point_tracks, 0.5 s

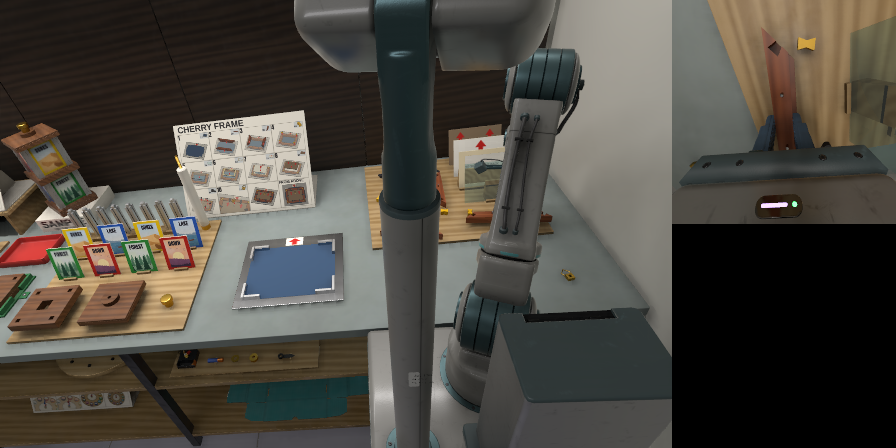R 467 -30 1097, 12 77 63, 14 -64 76, 24. Base. Camera 768, -13 -77 -63
0: (514.4, 174.6, 1.022)
1: (509.0, 217.1, 1.080)
2: (506.0, 207.0, 1.113)
base: (0.000, 0.000, 0.000)

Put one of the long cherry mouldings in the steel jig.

0: (477.2, 172.9, 0.980)
1: (473.2, 214.2, 1.048)
2: (472.1, 209.4, 1.063)
